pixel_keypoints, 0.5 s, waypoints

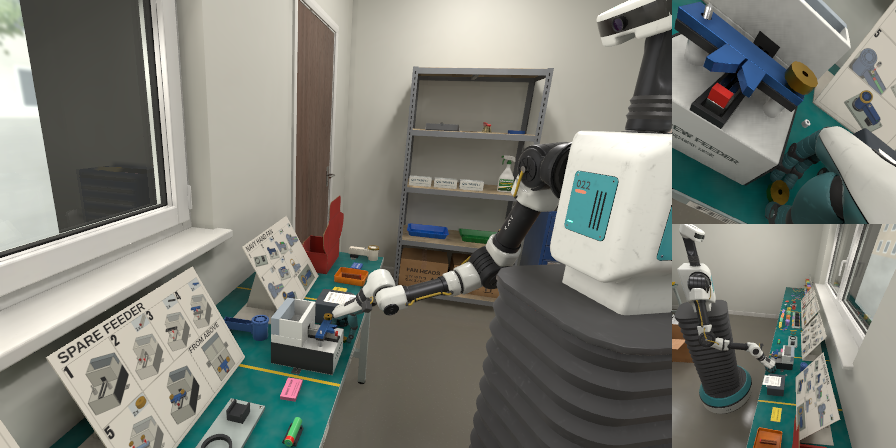R 22 356 1158, -4 96 28, -95 -12 28, 19, tips 14 29 125, 24 62 126, 6 63 126, -10 41 66, -21 39 59. Base. Camera 1424, 4 -96 -27

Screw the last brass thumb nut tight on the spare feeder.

R508613498509666500503664496t503521493i498488496m500491496r500500495l501500496 B500500500
